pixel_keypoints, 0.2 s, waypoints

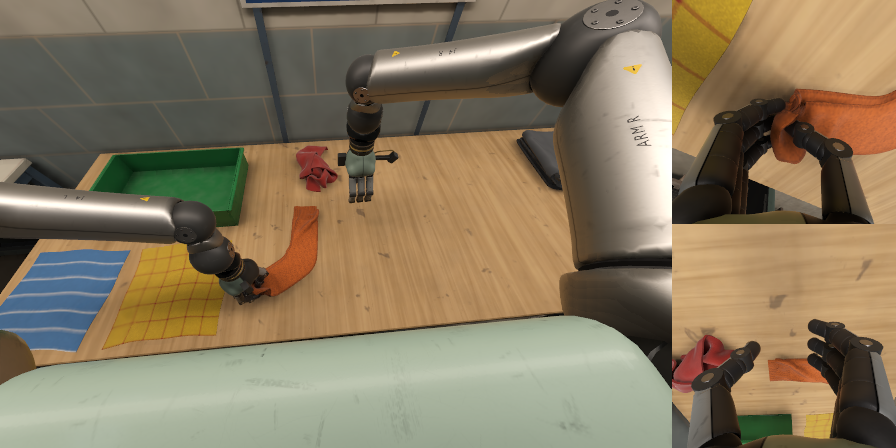R 63 -106 670, 1 54 84, 11 84 -54, 55, tips 0 -37 145, 23 36 147, 0 35 147, -23 36 147. L -229 178 632, 4 51 86, 75 -58 32, 3, tips 0 8 142, 23 -8 145, 0 -13 146, -23 -7 145. Base. Head -5 57. Camera 650, 0 -54 -84

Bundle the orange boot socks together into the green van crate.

R523399500518430504522462496t500500500i500500500m500500500r500499500 L405561486422584482417589484t500494498i500502499m500507498r500502499 B500500500 E501500
